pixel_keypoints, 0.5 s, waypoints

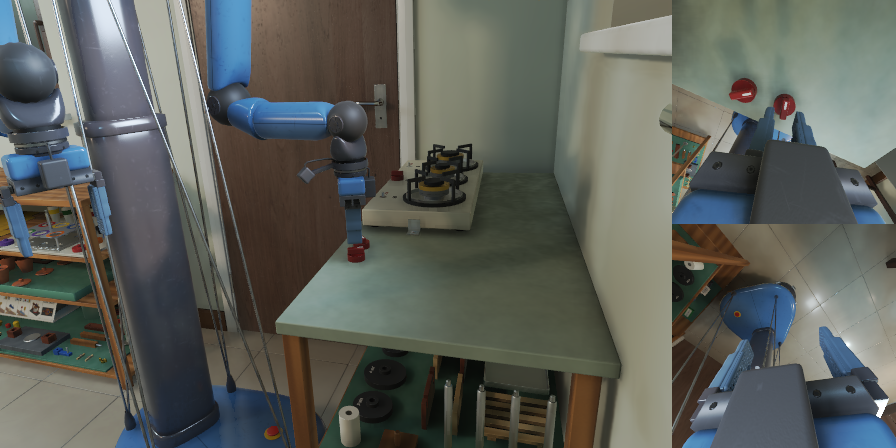R -387 17 680, 7 94 32, -73 27 -63, 94. L 37 21 951, 7 94 32, 0 32 -95, 28. Base. Camera 384, -7 -94 -32

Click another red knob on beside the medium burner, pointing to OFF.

R209393500 L515447508518539508518526508 B500500500
